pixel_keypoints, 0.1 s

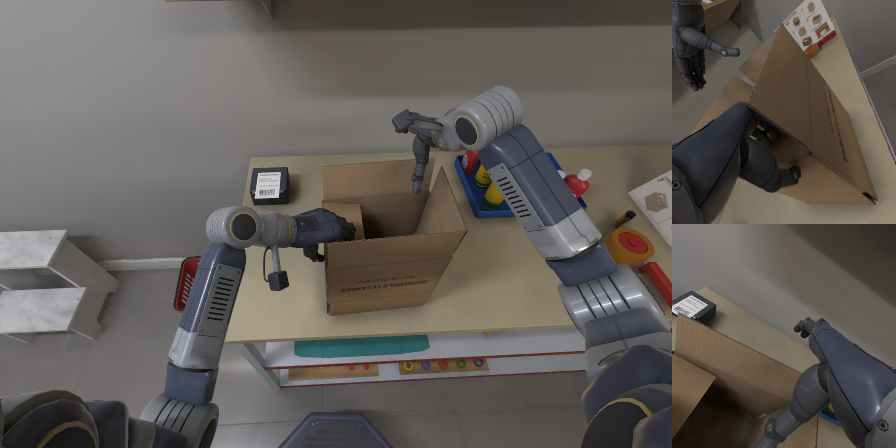R 146 -130 653, -17 53 83, -7 -85 52, 96, tips 15 -36 107, 21 130 107, 4 131 108, -12 130 105, -31 125 83. L -6 57 665, 24 45 86, -89 46 0, 49, tips 15 -17 124, 21 -79 126, 4 -82 125, -12 -75 122, -28 -77 109. Base. Head 1 53. Camera 824, 0 -60 -80

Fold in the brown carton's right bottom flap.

R602333484588437489566375483t500500500m500499499r499501500l500501500 L480502504483550503509530503t501499500i499500500m500504500r500499500l500499500 B500500500
